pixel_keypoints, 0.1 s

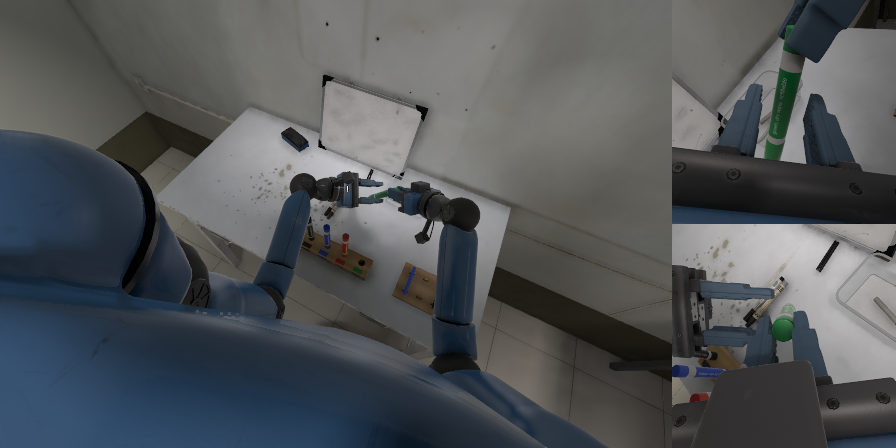R 169 -88 761, -41 -31 86, 91 -21 36, 19. L 123 -92 802, 93 2 36, 0 100 -5, 39. Base. Camera 1603, 0 -49 -87

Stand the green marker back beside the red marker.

R583475491552462500557460491 L492442502529461501529431501
